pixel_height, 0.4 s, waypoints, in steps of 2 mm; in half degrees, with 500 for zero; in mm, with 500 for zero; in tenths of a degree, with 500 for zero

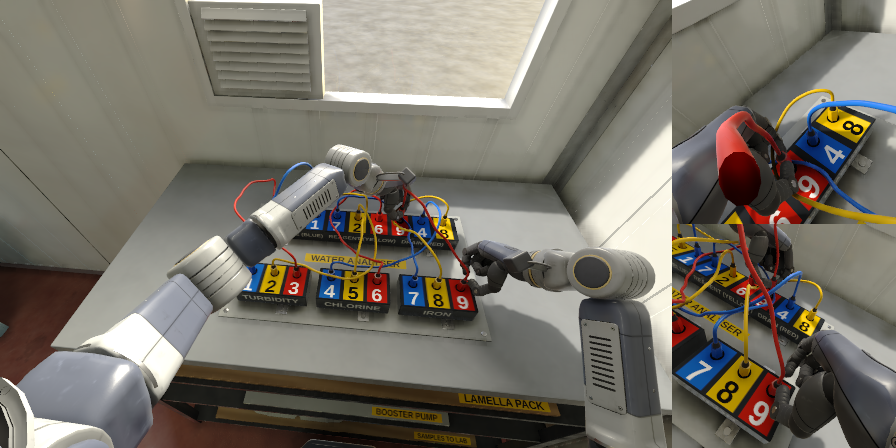R 261 518 325, -34 94 -2, -8 0 100, 3, tips 18 34 105, 18 60 106, 7 43 69, -10 41 62, -21 40 56. L 160 520 513, 31 94 -16, -55 4 -83, 2, tips 19 -34 107, 18 -57 109, 7 -45 63, -10 -43 56, -22 -42 51. Base. Camera 1386, 0 73 68, 100 0 0

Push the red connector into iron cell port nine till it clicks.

R495266452507494506518t499488501i499511501m500501505r500500504l500500504 L401213433500500500498t503473480i507527478m500500500r500500500l501501501 B500500500
